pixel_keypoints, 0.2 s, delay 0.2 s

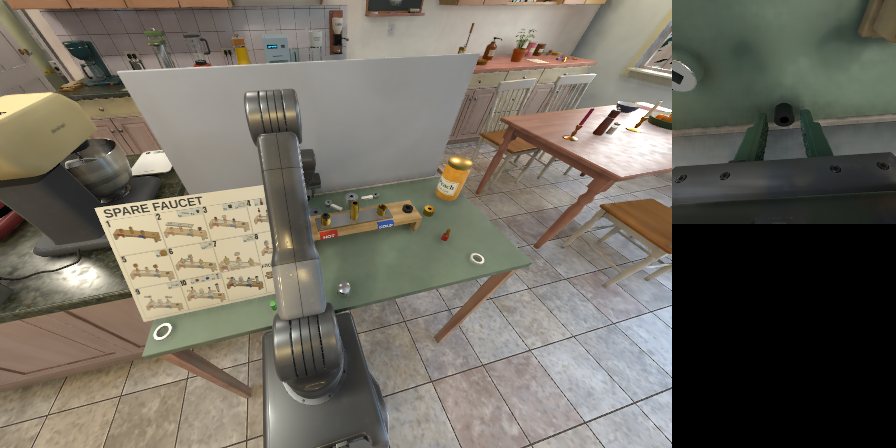R -128 -129 1010, -8 45 89, -97 17 -17, 34. Base. Head -14 46. Camera 662, 0 -70 -72

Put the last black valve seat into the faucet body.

R470432503473456500469457506 B500500500
